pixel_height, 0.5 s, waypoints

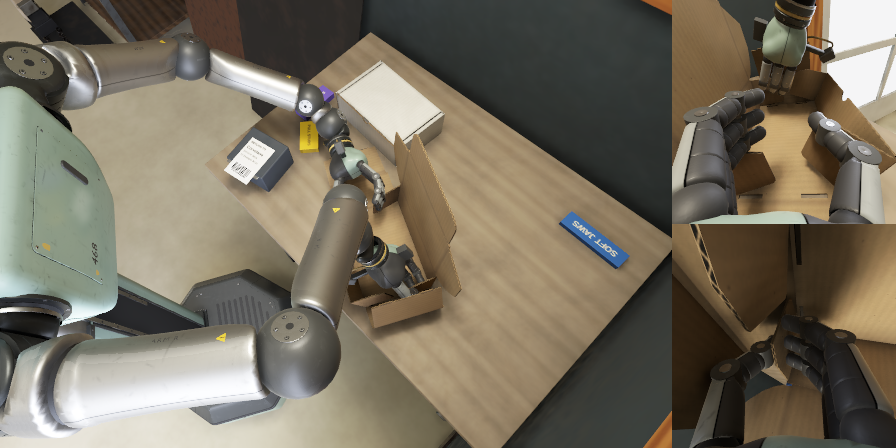R 62 907 240, 48 85 -21, -17 32 93, 0, tips 0 -10 144, 23 6 146, 0 7 146, -23 7 145. L -32 871 420, 32 6 -95, -93 22 -30, 46, tips 0 35 146, 23 -28 147, 0 -29 147, -23 -27 146. Base. Camera 967, -10 91 40, 99 11 0

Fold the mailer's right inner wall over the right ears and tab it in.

R410290055499503502500t500523487i500487494m500488495r500489496 L364206085500500504498t500497499i500500500m500500500r500496500 B500500500
